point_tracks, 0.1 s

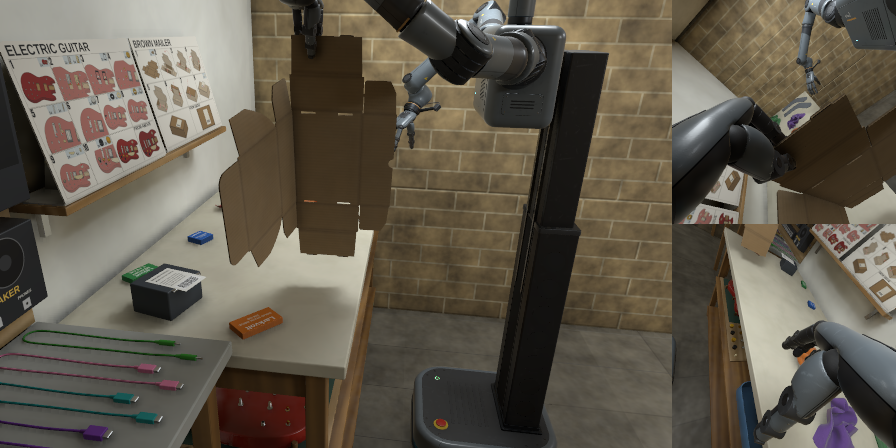R 249 -293 1886, -5 95 32, -74 18 -65, 96, tips 17 -13 122, 29 106 124, 6 107 124, -18 107 121. L -48 -354 1002, 2 80 60, -14 60 -79, 0, tips 17 -37 124, 24 -50 125, 6 -51 124, -13 -50 121. Base. Camera 1465, 2 -93 -37
0: (403.5, 113.9, 1.848)
1: (410.3, 144.8, 1.924)
2: (390.3, 147.2, 1.849)
3: (0.017, -0.013, 0.122)
4: (0.029, 0.106, 0.124)
5: (0.006, 0.107, 0.124)
6: (-0.018, 0.107, 0.121)
10: (308.2, -16.8, 0.930)
11: (310.5, 49.4, 0.994)
12: (312.3, 46.2, 1.010)
13: (0.017, -0.037, 0.124)
14: (0.024, -0.050, 0.125)
15: (0.006, -0.051, 0.124)
16: (-0.013, -0.050, 0.121)
base: (0.000, 0.000, 0.000)

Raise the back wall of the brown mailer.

0: (403.6, 113.8, 1.848)
1: (410.4, 144.7, 1.924)
2: (390.4, 147.1, 1.849)
5: (0.006, 0.108, 0.124)
10: (308.5, -17.1, 0.930)
11: (310.7, 49.2, 0.994)
12: (312.6, 46.0, 1.010)
13: (0.020, -0.063, 0.112)
14: (0.022, -0.028, 0.113)
15: (0.006, -0.050, 0.123)
16: (-0.013, -0.045, 0.119)
